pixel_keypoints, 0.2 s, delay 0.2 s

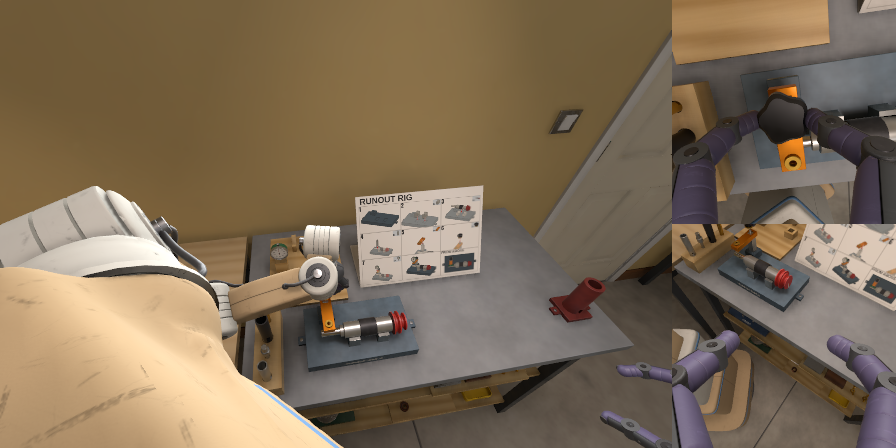R 404 240 397, -54 4 84, 74 -46 50, 71, tips 0 -45 146, 0 44 146. L -29 175 736, -1 59 81, 100 -4 4, 31, tips 0 23 145, 0 -24 146. Base. Head 47 43. Camera 1614, 0 -73 -68

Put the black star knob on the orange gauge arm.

R900833499777790503792720497t500499500i500500500 L488568506495599505481600505t500472487i500540480 B500500500
